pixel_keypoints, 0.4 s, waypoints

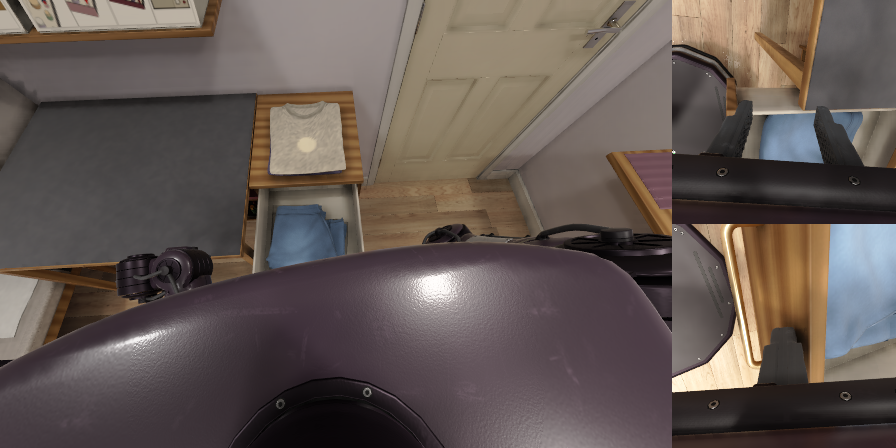R -64 220 738, -3 -5 100, -7 -100 -5, 0. L -348 121 623, -2 14 99, -8 -99 13, 55. Base. Camera 881, 0 -39 -92

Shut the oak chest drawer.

R475611517478593515478584514 L339571500 B500500500
